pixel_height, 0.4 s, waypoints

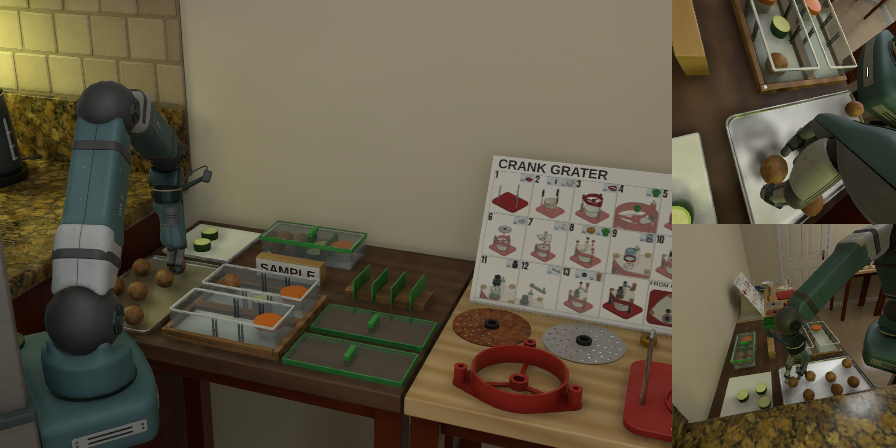R -346 759 1681, -12 89 44, 13 46 -88, 29, tips 15 17 124, 15 77 125, 6 44 74. Base. Camera 797, 0 38 93, 100 1 0

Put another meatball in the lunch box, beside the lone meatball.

R176261031500500500499t500503500i500498500m500500500
